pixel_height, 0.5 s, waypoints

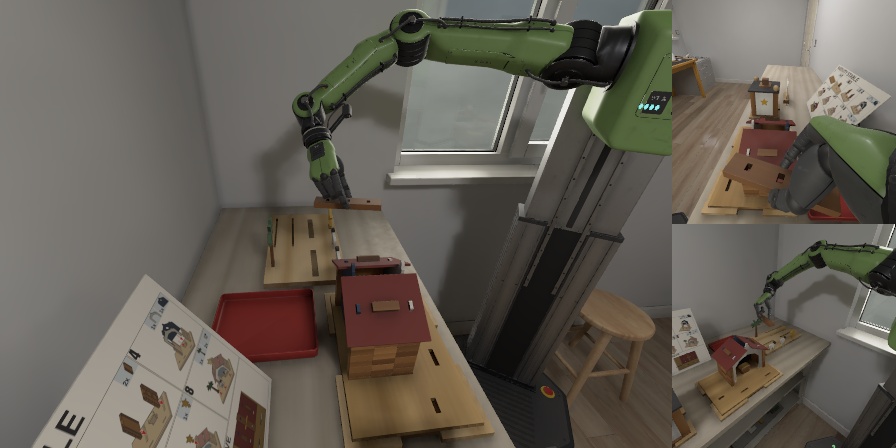R 34 284 608, 48 87 -7, -15 0 -99, 16, tips 15 24 124, 15 67 126, 7 44 66, -10 41 59. Base. Camera 536, 2 50 87, 100 -4 0

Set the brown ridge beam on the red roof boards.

R346198252500500500485t501509498i501492498m500500500r500500500 B500500636
